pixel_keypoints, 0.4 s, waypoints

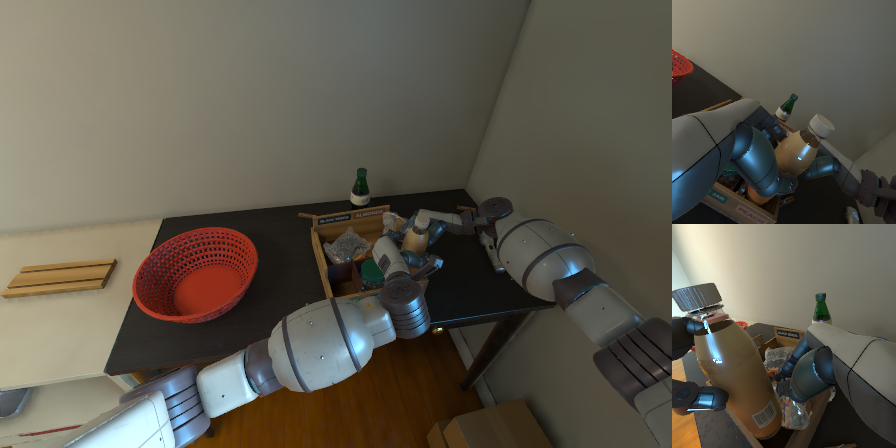R 203 66 891, -64 73 23, -58 -66 48, 0, tips 19 46 154, 30 62 155, 6 68 154. L 192 59 796, 62 -10 78, 71 50 -50, 49, tips 19 -18 153, 31 -87 155, 7 -87 155. Base. Head 8 42. Camera 1533, 0 -74 -67

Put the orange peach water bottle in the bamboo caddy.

R597486501t504519494i499488495m500498499 L561555488582542514563530495t499477496i498517496m500507498 B500500500
